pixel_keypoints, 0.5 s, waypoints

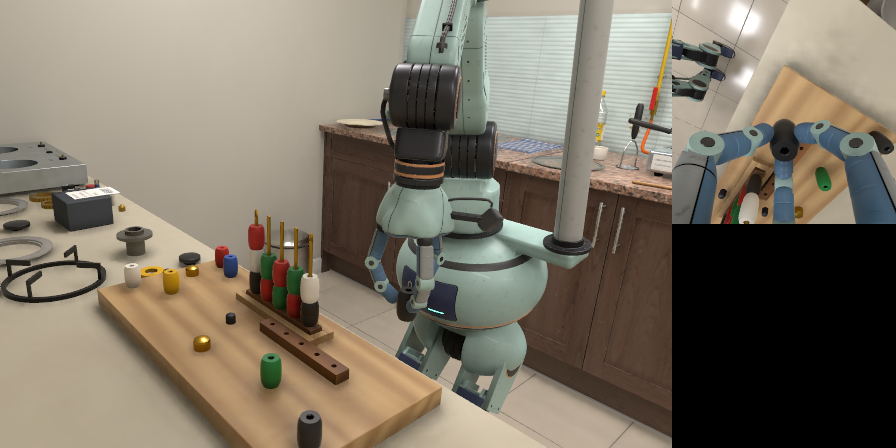R 94 92 681, -4 95 31, -74 18 -64, 22, tips 0 -19 146, 17 9 146, -16 9 146. Base. Camera 450, 4 -95 -31

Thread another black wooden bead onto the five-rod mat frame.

R532360533535491525521497539t500509496i488493494m512494494
